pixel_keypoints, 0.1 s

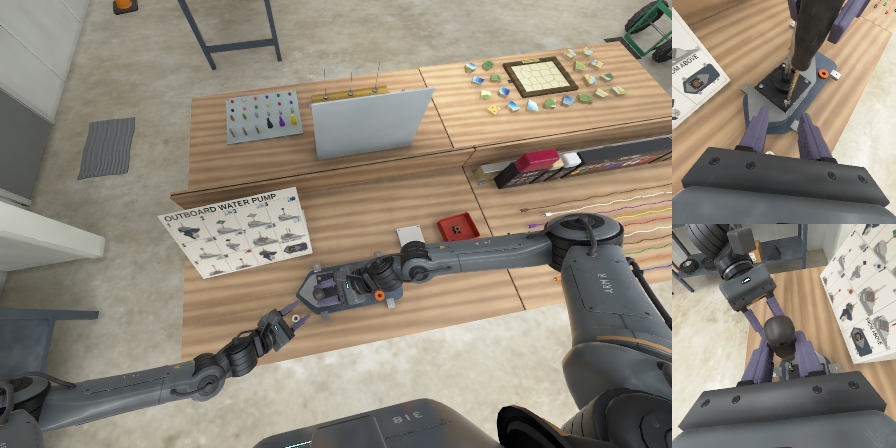R -41 200 689, -79 39 48, -25 -91 33, 33. L -111 271 751, 58 -23 78, 65 71 -27, 42. Base. Head -12 69. Camera 967, 0 -36 -93

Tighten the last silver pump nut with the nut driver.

R520597490485609508484598492 L433663500 B500500500
